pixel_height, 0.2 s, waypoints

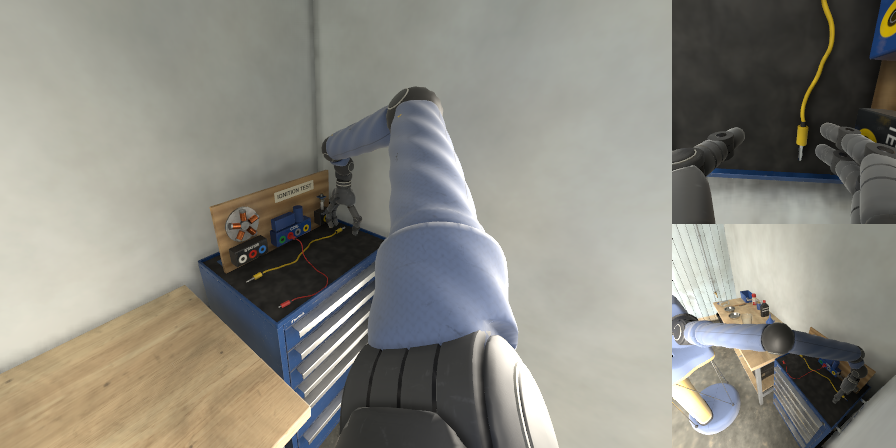R 31 560 1060, 0 100 1, -75 0 66, 96, tips 0 -63 177, 15 57 178, -15 54 178. Base. Head -64 27. Camera 602, 0 46 89, 100 0 0

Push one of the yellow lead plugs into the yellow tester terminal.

R342228026501500500483t500508500i500488498m500488493 B500500500
